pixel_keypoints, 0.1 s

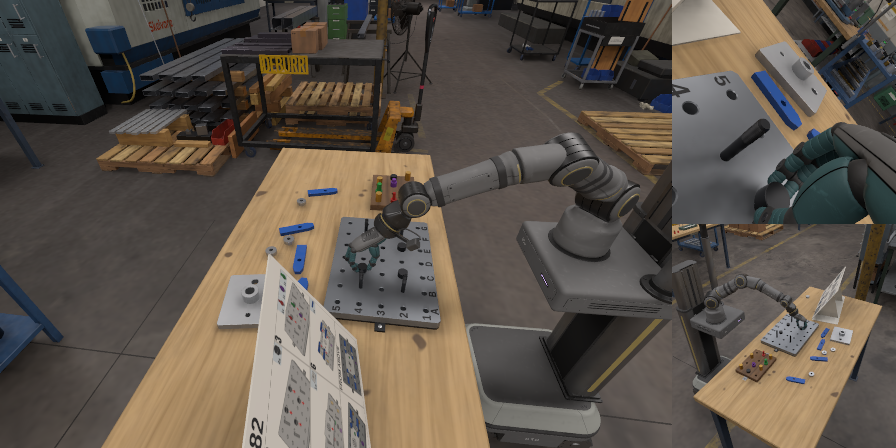R 66 106 819, 1 79 61, -100 3 -3, 17, tips 13 23 104, 18 53 105, 3 53 105. Base. Camera 633, -1 -79 -61

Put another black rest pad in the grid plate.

R527510507530565506521566506t499510497i499493498m500496499 B500500500
